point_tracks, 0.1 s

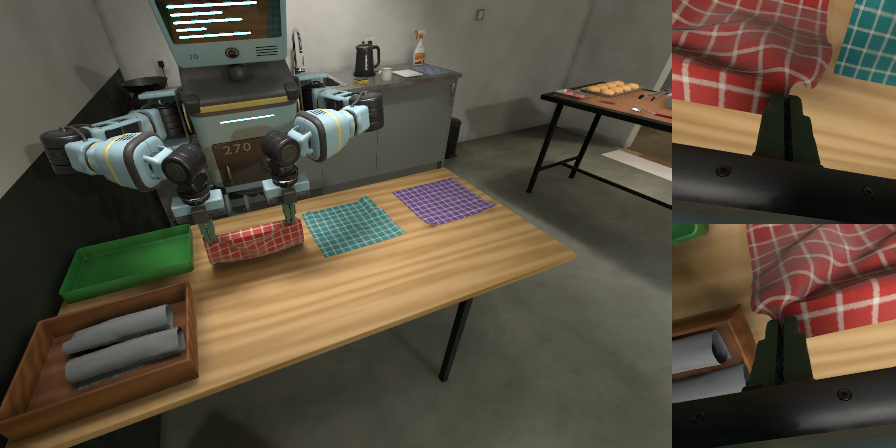R -324 32 826, 1 78 63, 94 -22 25, 3. L -125 -16 883, 1 77 64, 94 -23 26, 3. Base. Camera 681, -4 -81 -59
0: (195.6, 197.1, 0.751)
1: (204.5, 236.7, 0.823)
2: (213.7, 234.6, 0.829)
10: (284.3, 179.8, 0.806)
11: (293.4, 216.2, 0.886)
12: (285.3, 218.0, 0.880)
base: (0.000, 0.000, 0.000)

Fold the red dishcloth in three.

0: (196.0, 203.6, 0.734)
1: (204.4, 243.7, 0.806)
2: (214.9, 241.3, 0.812)
10: (286.8, 185.6, 0.790)
11: (296.3, 222.2, 0.869)
12: (287.2, 224.3, 0.863)
